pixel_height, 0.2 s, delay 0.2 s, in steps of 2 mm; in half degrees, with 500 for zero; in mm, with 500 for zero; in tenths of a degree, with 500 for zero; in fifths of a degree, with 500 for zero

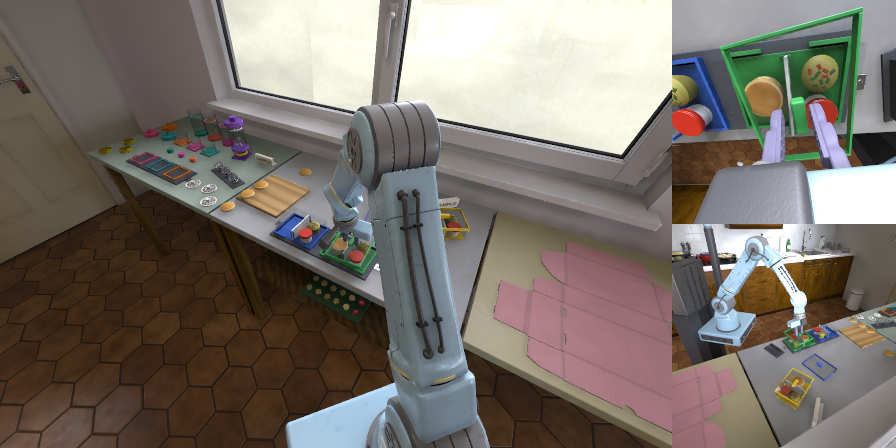R 34 581 582, 9 98 19, 90 1 -44, 26. Base. Head -18 42. Camera 1461, 0 67 74, 100 0 0

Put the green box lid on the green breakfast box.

R345234448499500498501 B500500500
